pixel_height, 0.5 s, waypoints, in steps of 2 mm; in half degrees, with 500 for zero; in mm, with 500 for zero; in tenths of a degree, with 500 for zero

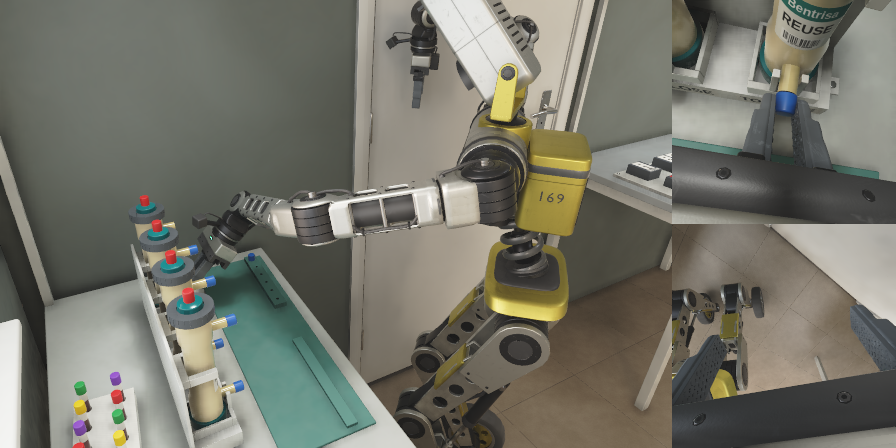R 224 346 1360, -1 100 7, 20 -7 98, 110. L -327 665 950, -62 72 -31, -45 1 89, 16. Base. Camera 1503, 0 48 88, 100 -1 0

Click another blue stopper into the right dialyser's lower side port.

R416095578500500500500 L188278419500500503484 B500500500
